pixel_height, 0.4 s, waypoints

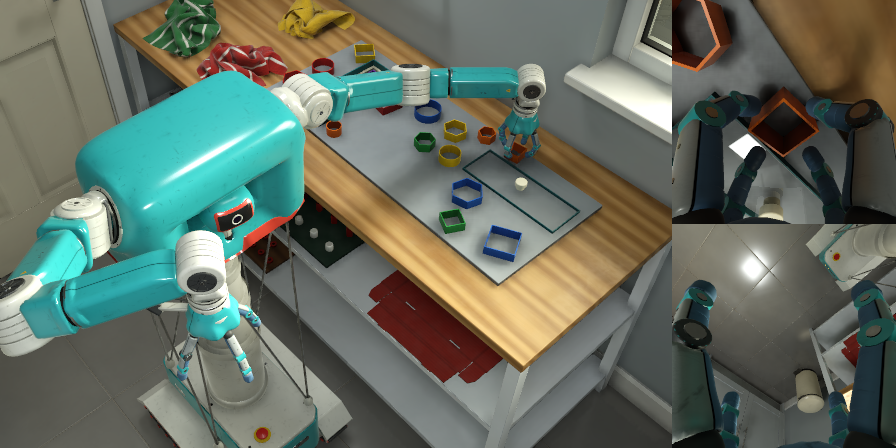R -202 1072 696, 0 100 0, 74 0 67, 126, tips 0 -73 123, 72 0 123, 0 72 123, -72 0 123. L 450 1415 1524, 0 100 1, 66 -1 75, 52, tips 0 33 123, 33 0 123, 0 -32 123, -33 0 123. Base. Camera 1459, -1 75 67, 100 2 0

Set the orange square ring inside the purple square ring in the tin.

R219346387t500500500 L516148039500500500487t500492500i493500500m500506500r506500500 B500500500
